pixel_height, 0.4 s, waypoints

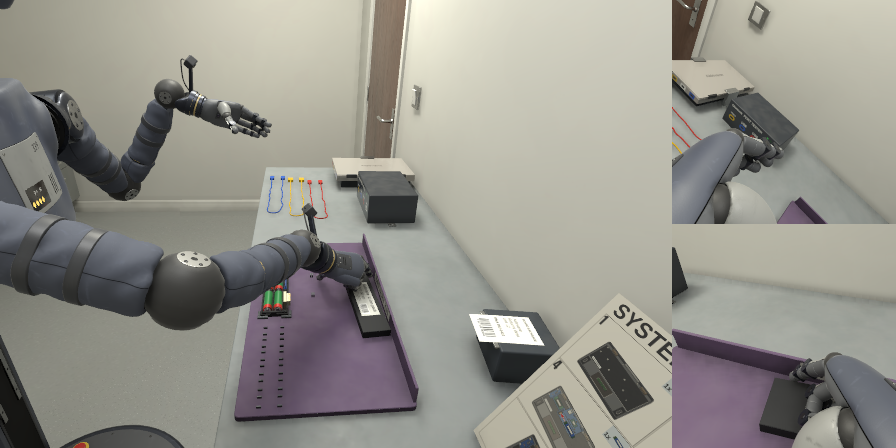R 41 536 803, -5 82 57, 99 -1 10, 74, tips 15 -12 123, 16 109 122, 6 44 74, -10 40 66, -21 39 59. L -212 240 1032, 74 41 -53, -56 -8 -83, 96, tips 15 12 123, 21 -106 124, 4 -106 125, -13 -107 122, -28 -104 102. Camera 566, 2 44 90, 100 -4 0

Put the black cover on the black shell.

R332275029500500501498t500500500i498495502m500500499r500500499l500500500 L250127327
